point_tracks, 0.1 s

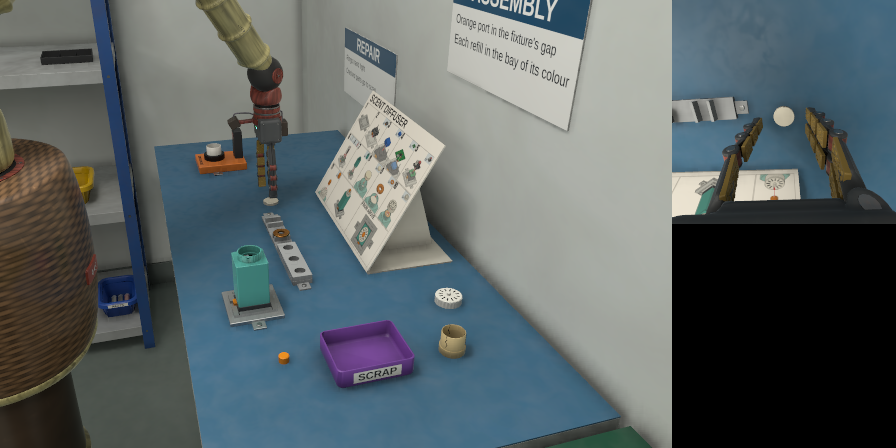R -165 -99 1574, -1 90 45, -28 -43 86, 68. Base. Camera 670, 1 -89 -45
0: (266.9, 137.6, 1.521)
1: (272.3, 190.3, 1.537)
2: (265.5, 177.1, 1.612)
base: (0.000, 0.000, 0.000)

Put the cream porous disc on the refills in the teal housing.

0: (267.4, 142.8, 1.525)
1: (271.9, 193.5, 1.550)
2: (266.7, 183.2, 1.607)
